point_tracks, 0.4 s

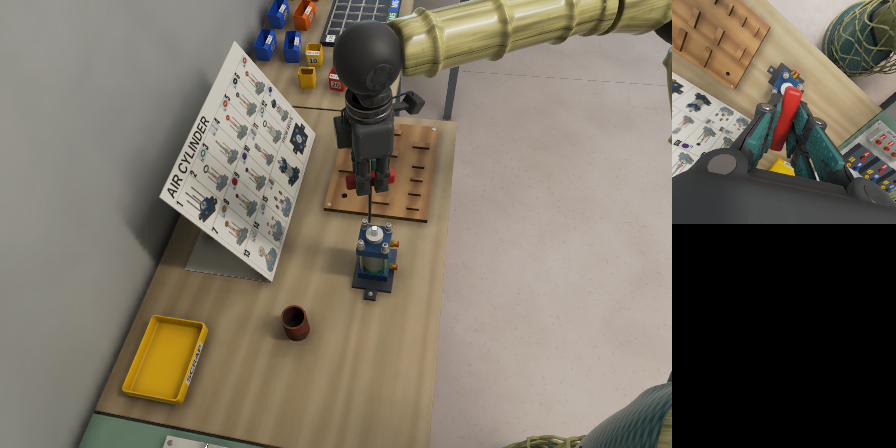R 55 -74 814, 7 56 82, 16 81 -57, 17. Base. Camera 921, -7 -56 -83
0: (368.2, 122.3, 0.715)
1: (367.2, 168.1, 0.824)
2: (371.7, 185.6, 0.803)
base: (0.000, 0.000, 0.000)

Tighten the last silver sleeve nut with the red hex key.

0: (359.8, 114.6, 0.727)
1: (356.6, 167.2, 0.828)
2: (367.3, 171.6, 0.822)
